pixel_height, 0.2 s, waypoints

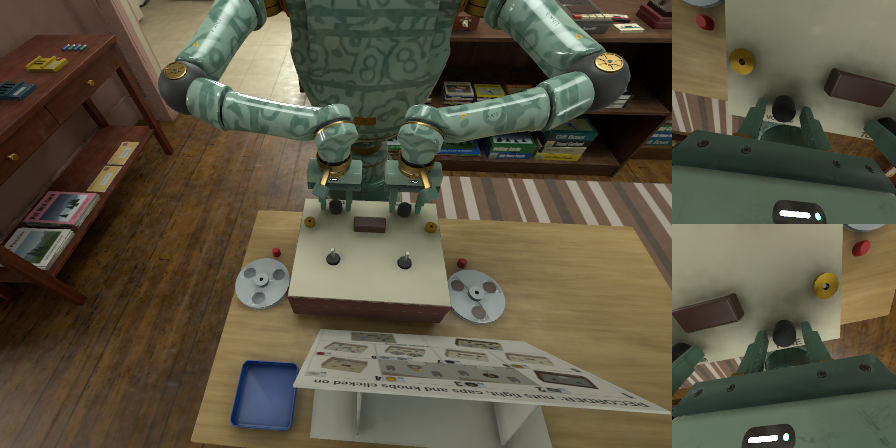R -15 552 468, 0 100 0, -100 0 8, 47. L 144 551 457, 0 100 -1, -100 0 8, 47. Base. Camera 671, -2 80 60, 100 3 0

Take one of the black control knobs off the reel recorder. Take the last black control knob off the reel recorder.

R335205116500500500500 L404207118500500500500 B500500500
